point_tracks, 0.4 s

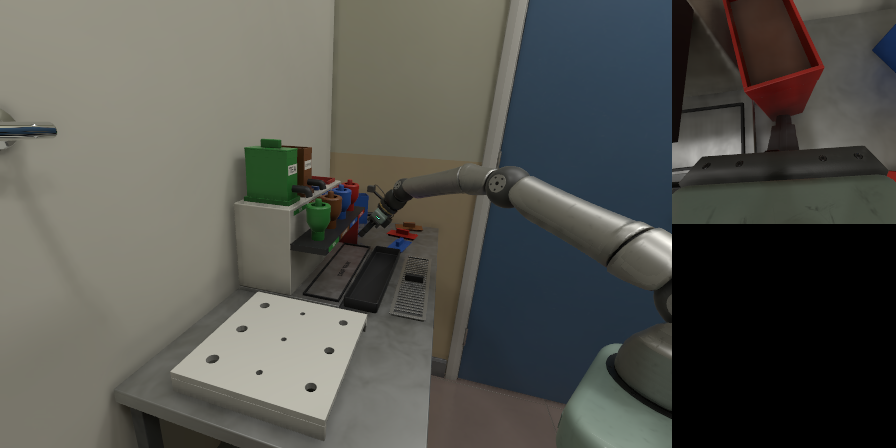R 96 33 1181, -60 66 45, 35 -29 89, 0. Base. Camera 437, 3 -95 -31
0: (383.2, 209.8, 1.127)
1: (360.5, 232.9, 1.172)
2: (362.0, 231.2, 1.189)
base: (0.000, 0.000, 0.000)

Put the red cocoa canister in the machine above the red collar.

0: (384.5, 207.6, 1.123)
1: (361.7, 230.9, 1.167)
2: (363.2, 229.2, 1.185)
